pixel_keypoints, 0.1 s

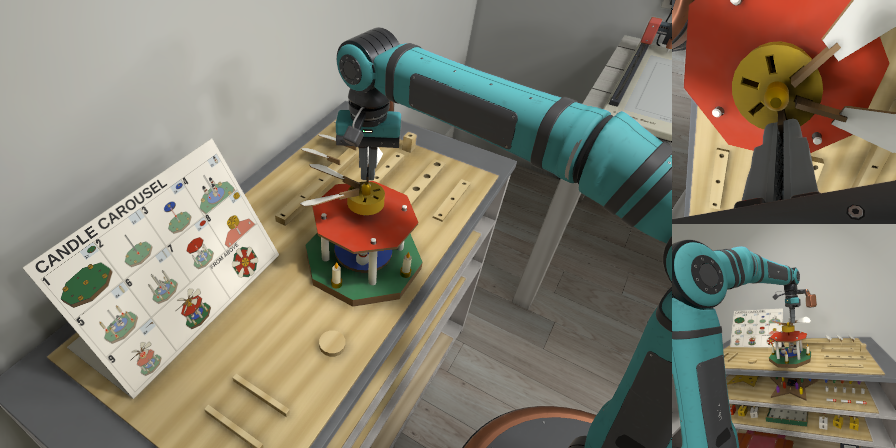R 61 -98 970, 3 73 68, -99 -6 11, 3. Base. Camera 834, 0 -72 -70

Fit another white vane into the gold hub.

R533345509536428508527427506 B500500500
